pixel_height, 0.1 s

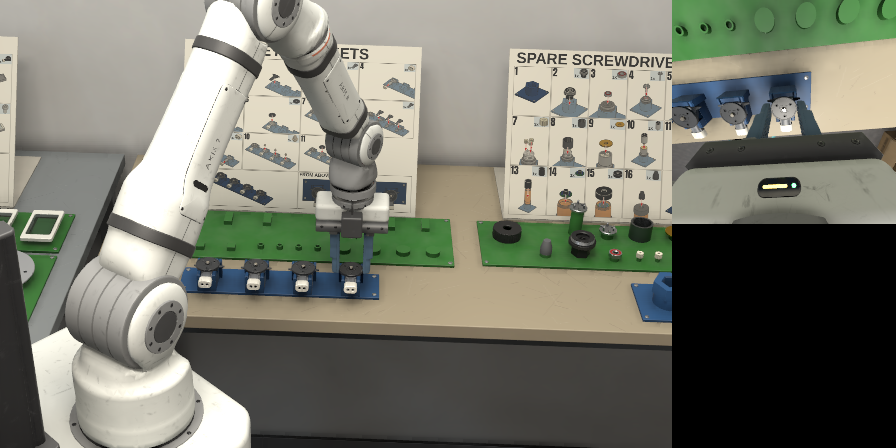R 45 979 1479, 1 100 2, 100 -1 -4, 37. Base. Camera 1024, 1 52 85, 100 -2 0

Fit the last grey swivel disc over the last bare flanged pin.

R350263045500500500515 B500500500
